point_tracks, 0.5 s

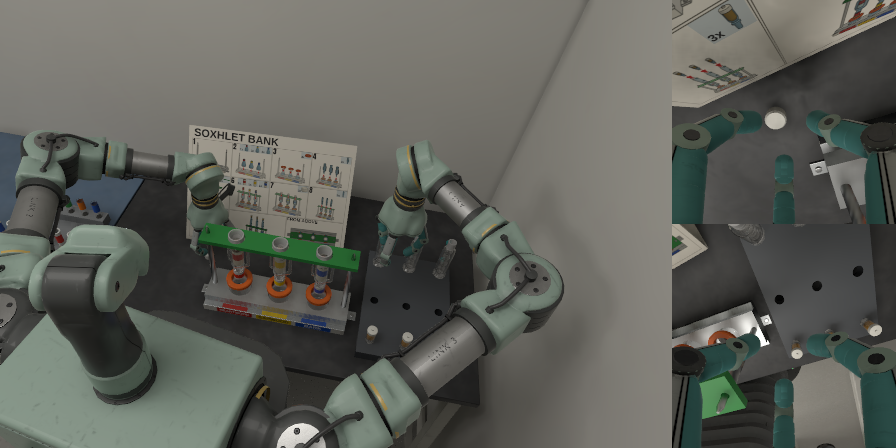R 121 55 1006, -10 66 74, 52 67 -53, 46, tips 0 -31 147, 26 15 147, -26 15 147. L -314 47 1200, -10 67 74, 99 5 9, 44, tips 0 30 147, 26 -15 146, -26 -15 147. Base. Camera 1008, 10 -67 -74
0: (403.9, 210.4, 0.917)
1: (383.3, 238.4, 1.023)
2: (401.3, 260.0, 0.988)
3: (0.000, -0.031, 0.147)
4: (0.026, 0.015, 0.147)
5: (-0.026, 0.015, 0.147)
10: (206.1, 208.7, 1.111)
11: (223.7, 241.9, 1.203)
12: (198.0, 240.8, 1.197)
13: (0.000, 0.030, 0.147)
14: (0.026, -0.015, 0.146)
15: (-0.026, -0.015, 0.147)
base: (0.000, 0.000, 0.000)

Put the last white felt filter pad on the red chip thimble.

0: (403.9, 210.4, 0.916)
1: (383.2, 238.4, 1.023)
2: (401.4, 260.1, 0.988)
3: (0.000, -0.030, 0.147)
4: (0.027, 0.015, 0.147)
5: (-0.026, 0.016, 0.147)
10: (207.1, 212.3, 1.118)
11: (224.6, 245.1, 1.210)
12: (198.7, 243.8, 1.204)
15: (-0.026, -0.016, 0.146)
